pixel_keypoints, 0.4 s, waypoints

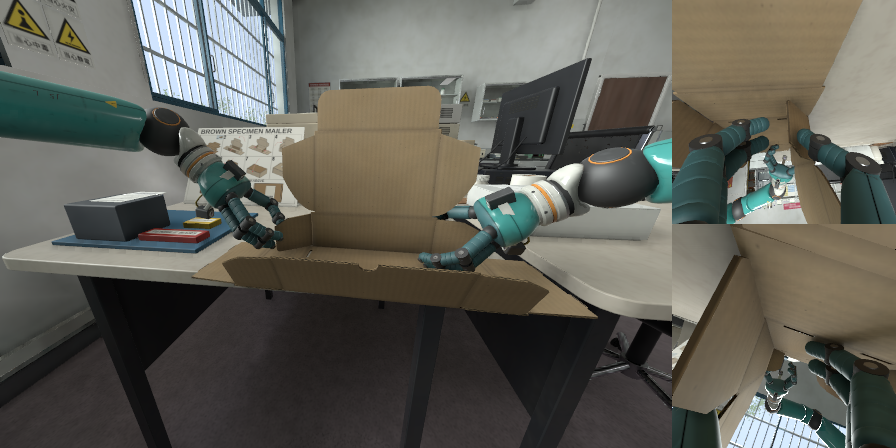R 151 34 376, -82 39 41, -8 65 -76, 57, tips 0 -42 145, 12 31 145, -12 35 146. L -105 13 400, 71 67 19, 16 -42 89, 29, tips 0 23 144, 12 -24 145, -12 -24 145. Base. Head 7 18. Camera 185, 0 -95 -31

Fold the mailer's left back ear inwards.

R668495508583514501594562514t500503500i500505501m500500500 L408450400473506449462541414t500512503i500495501m500495501 B501500500 E500500
